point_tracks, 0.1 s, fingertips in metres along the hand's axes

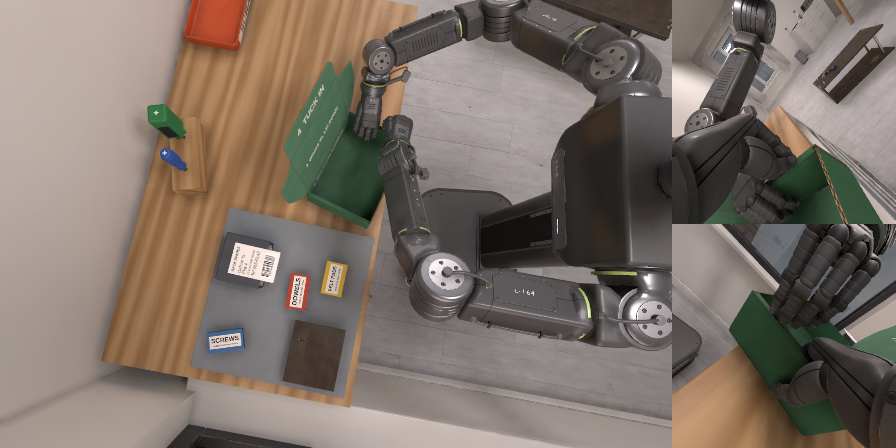R 94 -256 1066, -4 26 96, -12 96 -27, 8, tips 14 34 104, 18 54 105, 4 53 104, -10 49 102, -23 51 92. L 156 -233 999, -10 -12 99, -31 95 8, 0, tips 10 -37 104, 18 -40 105, 2 -42 106, -11 -38 102, -23 -40 92. Base. Camera 1865, 2 -13 -99
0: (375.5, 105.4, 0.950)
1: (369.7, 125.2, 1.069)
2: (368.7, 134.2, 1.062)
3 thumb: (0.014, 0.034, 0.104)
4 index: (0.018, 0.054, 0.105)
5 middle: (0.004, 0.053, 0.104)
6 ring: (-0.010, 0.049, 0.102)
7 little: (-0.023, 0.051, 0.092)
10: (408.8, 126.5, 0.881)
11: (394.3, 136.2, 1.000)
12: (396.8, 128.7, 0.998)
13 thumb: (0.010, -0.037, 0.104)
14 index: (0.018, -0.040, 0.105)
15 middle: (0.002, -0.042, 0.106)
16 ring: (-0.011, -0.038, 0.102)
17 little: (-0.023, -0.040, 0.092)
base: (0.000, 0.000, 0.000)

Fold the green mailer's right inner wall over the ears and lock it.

0: (374.8, 105.3, 0.951)
1: (369.0, 126.3, 1.070)
2: (368.3, 132.8, 1.064)
3 thumb: (0.012, 0.038, 0.103)
4 index: (0.018, 0.051, 0.104)
5 middle: (0.004, 0.053, 0.105)
10: (406.8, 127.7, 0.897)
11: (393.0, 137.5, 1.016)
12: (395.5, 130.1, 1.015)
13 thumb: (0.013, -0.042, 0.102)
14 index: (0.017, -0.035, 0.103)
15 middle: (0.003, -0.037, 0.104)
17 little: (-0.024, -0.040, 0.092)
